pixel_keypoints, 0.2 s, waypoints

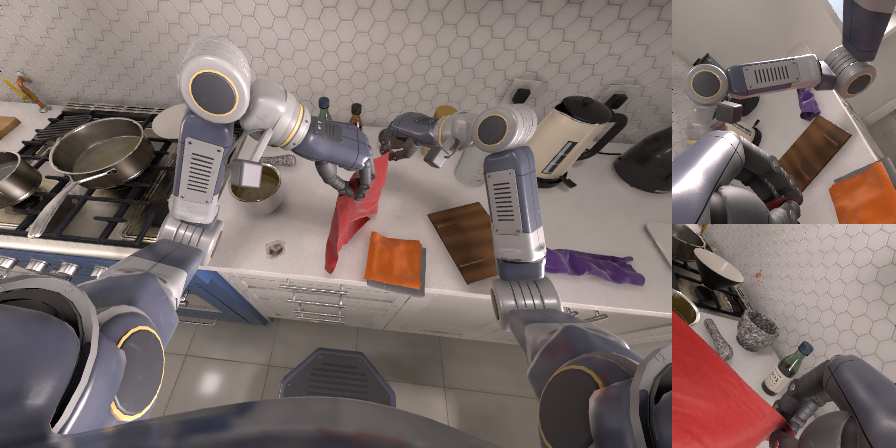R 124 -157 582, -23 33 91, -61 -78 13, 0, tips 15 45 122, 24 54 124, 6 54 124, -10 43 56, -22 42 51. L 25 -55 424, 19 46 87, -98 11 15, 0, tips 18 -48 121, 24 -57 126, 6 -50 123, -10 -43 56, -22 -42 51. Base. Head 6 57. Camera 1050, 0 -54 -84

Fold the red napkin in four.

R576330483553392487546384485t503514494i498494497m499492496r500500500l500500500 L500372481508454487520452487t499489495i497512495m500504498r500500500l501501501 B500500500
